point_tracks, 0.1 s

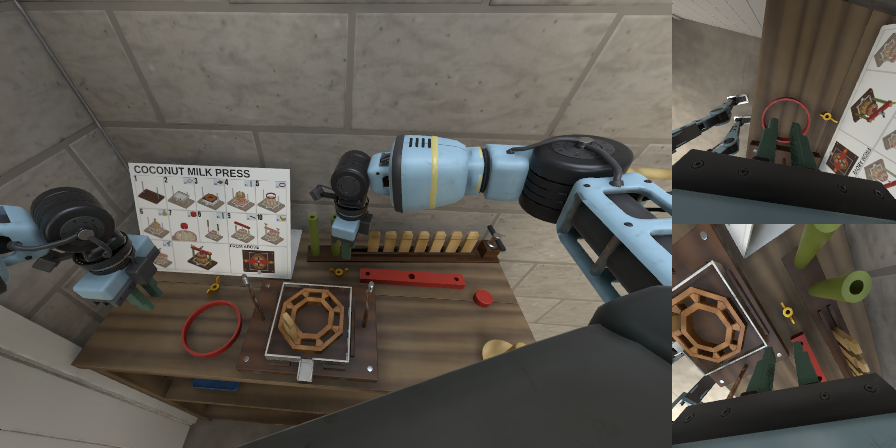R 30 59 613, 0 71 70, 33 -67 67, 26. L -356 142 490, -2 72 70, 8 -69 72, 18. Base. Head -16 45. Camera 618, 0 -71 -71
0: (349.7, 210.3, 0.528)
1: (344.7, 254.8, 0.597)
2: (350.3, 240.8, 0.628)
10: (112.2, 258.5, 0.406)
11: (154.9, 288.8, 0.503)
12: (143.2, 306.5, 0.476)
base: (0.000, 0.000, 0.000)
head: (-0.278, 0.785)

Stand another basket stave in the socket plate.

0: (366.1, 196.9, 0.564)
1: (361.0, 240.5, 0.633)
2: (362.8, 227.5, 0.665)
10: (112.3, 258.7, 0.406)
11: (155.0, 288.9, 0.503)
12: (143.2, 306.7, 0.476)
